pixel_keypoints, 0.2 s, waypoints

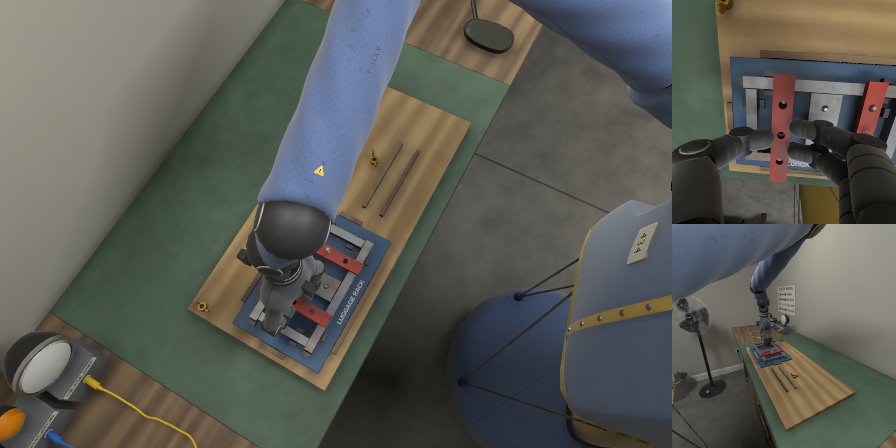R -73 140 940, 4 41 91, 50 -80 34, 16, tips 0 -23 160, 15 15 161, -15 15 161. Base. Camera 992, -5 -37 -93

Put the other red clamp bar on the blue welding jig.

R452587516457623518463608512t500516491i500488494m500488494 B500500499
